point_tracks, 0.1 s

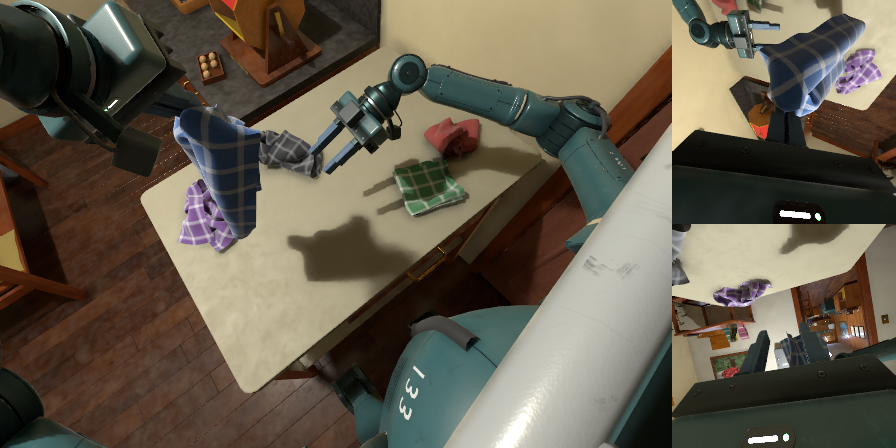R -25 -127 609, -72 64 27, 52 75 -41, 43. L -167 -132 349, 22 -17 96, -83 48 27, 3. Base. Camera 1505, -9 -43 -90
0: (368.0, 111.8, 0.577)
1: (314.1, 147.1, 0.622)
2: (330.3, 168.4, 0.596)
10: (76.1, 72.0, 0.234)
11: (178.2, 110.0, 0.352)
12: (192.4, 98.1, 0.346)
base: (0.000, 0.000, 0.000)

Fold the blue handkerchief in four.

0: (364.8, 111.3, 0.574)
1: (310.9, 147.1, 0.619)
2: (327.4, 168.5, 0.593)
10: (73.9, 72.8, 0.233)
11: (176.0, 111.2, 0.352)
12: (193.0, 99.7, 0.345)
